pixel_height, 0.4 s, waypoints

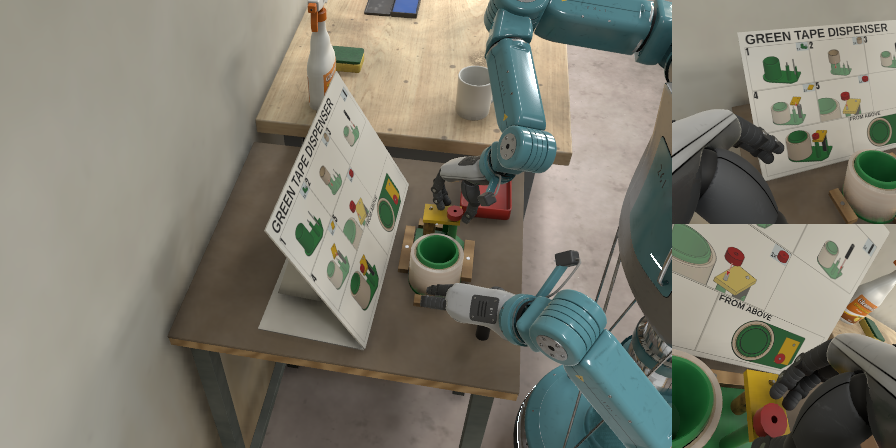R 192 881 873, -1 100 0, -66 0 75, 37, tips 15 21 125, 24 73 126, 7 73 125. L 176 812 614, 12 78 61, 98 0 -20, 96, tips 15 12 123, 21 -106 124, 4 -106 125. Base. Camera 989, -2 72 69, 100 3 0

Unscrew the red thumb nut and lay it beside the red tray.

R455209106500500500486t500507500i500492500m500495500 L470299177t500500500i500500500m500500500 B500500500
